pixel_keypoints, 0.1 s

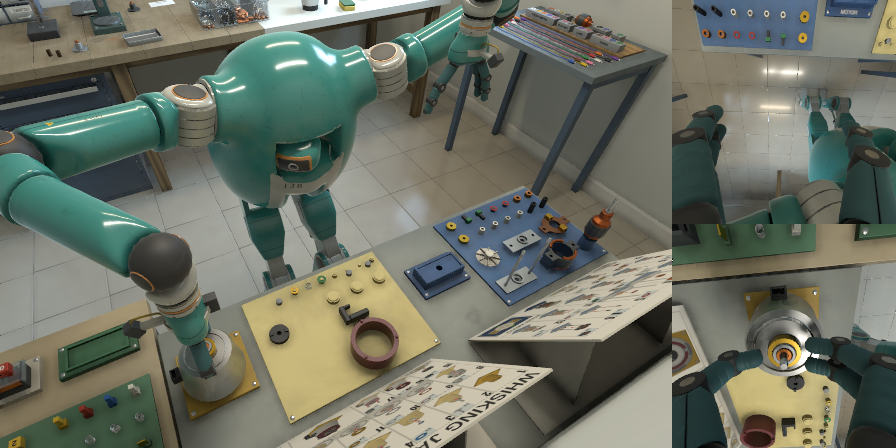R -219 208 651, -2 69 72, -44 -66 62, 41, tips 0 -30 129, 12 28 131, -12 29 131. L 268 -277 871, -1 69 73, -89 32 -32, 126, tips 0 75 145, 12 -74 147, -12 -74 147. Base. Camera 709, 1 -69 -72

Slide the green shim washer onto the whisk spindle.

R349609470371688480364652468t500507500i500490500m500490500 L632232500
